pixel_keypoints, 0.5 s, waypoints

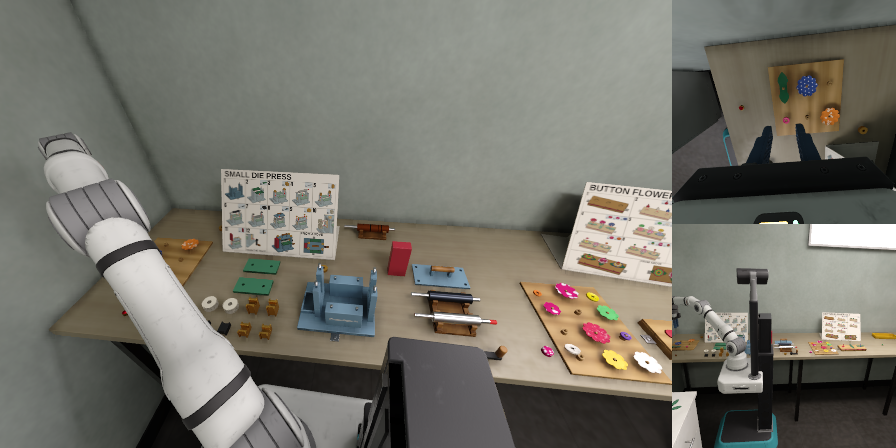R -620 6 726, 0 78 63, 11 -62 77, 33. Base. Head -82 39. Camera 684, 0 -78 -63

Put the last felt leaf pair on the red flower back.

R258448499276511499290493499 B542500505
